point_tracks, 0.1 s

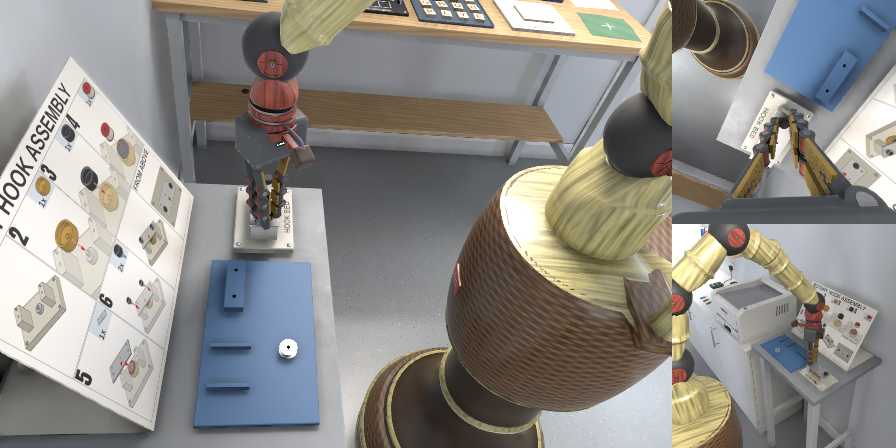R -109 -24 816, -13 69 71, -79 36 -49, 16. Camera 658, 13 -69 -71
0: (269.8, 149.2, 0.730)
1: (276.6, 204.6, 0.825)
2: (257.5, 212.3, 0.807)

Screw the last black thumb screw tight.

0: (269.4, 148.9, 0.730)
1: (276.4, 207.8, 0.819)
2: (256.1, 208.0, 0.813)
